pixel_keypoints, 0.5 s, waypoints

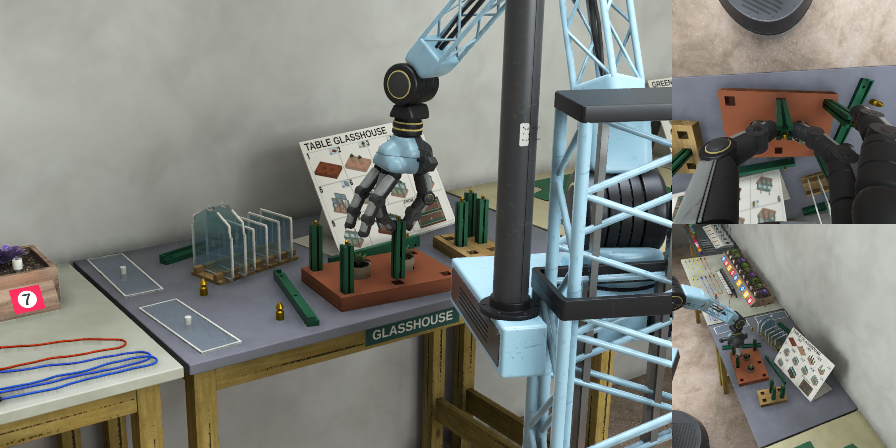R 127 -7 2071, -7 96 28, -90 7 -44, 14, tips 0 -19 174, 30 95 176, 0 17 177, -30 94 176. Base. Camera 792, -1 -95 -31

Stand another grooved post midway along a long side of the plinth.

R567412501566499500558499503t500530484i500500500m500455472r500501500
